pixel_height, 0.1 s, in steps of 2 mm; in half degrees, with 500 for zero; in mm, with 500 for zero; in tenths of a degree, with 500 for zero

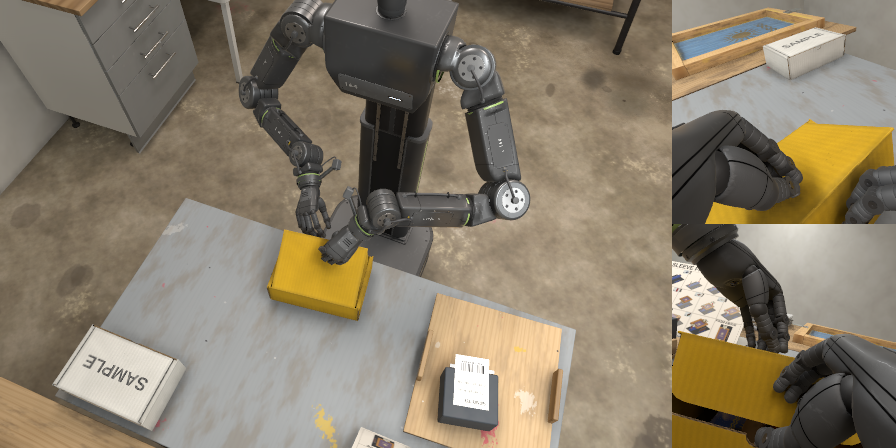R -44 1127 680, 41 74 -54, -36 -41 -84, 31, tips 13 17 105, 18 61 105, 3 60 105, -10 61 102, -23 63 92. L -40 1094 607, -39 86 33, 57 -5 82, 0, tips 12 -38 104, 18 -45 106, 4 -43 105, -10 -42 102, -23 -44 92. Base. Camera 2109, -1 85 53, 100 1 0

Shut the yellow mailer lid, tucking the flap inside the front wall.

R323231489500500500499t500500500m500501500r500502500l500500500 L324248505498499499501t501497499i500504499m499502499r500501500l500500500 B500500500
